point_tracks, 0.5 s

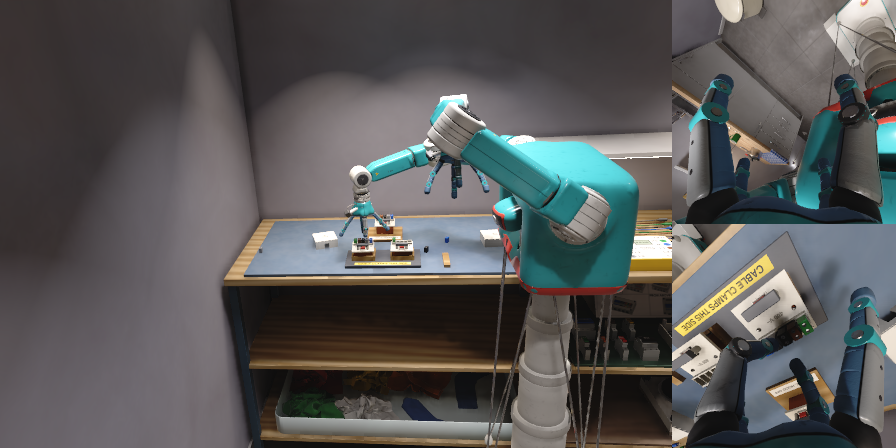R 104 31 1946, 9 92 38, -11 -37 92, 22, tips 0 -17 123, 86 0 117, 0 18 123, -86 0 117. L 307 -88 1349, 0 99 -13, 14 13 98, 126, tips 0 73 123, 73 0 123, 0 -73 123, -73 0 123. Base. Camera 864, -7 -93 -37
0: (361.2, 200.9, 1.900)
1: (364.3, 233.7, 1.927)
2: (362.5, 229.3, 1.965)
3: (0.000, -0.017, 0.123)
4: (0.086, 0.000, 0.117)
5: (0.000, 0.018, 0.123)
6: (-0.086, 0.000, 0.117)
10: (454.2, 142.6, 1.365)
11: (453.3, 193.7, 1.420)
12: (458.1, 182.4, 1.277)
13: (0.000, 0.073, 0.123)
14: (0.073, 0.000, 0.123)
15: (0.000, -0.073, 0.123)
16: (-0.073, 0.000, 0.123)
base: (0.000, 0.000, 0.000)

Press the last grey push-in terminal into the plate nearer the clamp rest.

0: (370.5, 196.0, 1.924)
1: (376.8, 227.5, 1.957)
2: (367.3, 225.7, 1.980)
3: (0.000, -0.017, 0.124)
4: (0.096, 0.000, 0.109)
5: (0.000, 0.017, 0.123)
6: (-0.096, 0.000, 0.109)
10: (454.2, 142.6, 1.365)
11: (453.3, 193.8, 1.420)
12: (458.1, 182.4, 1.277)
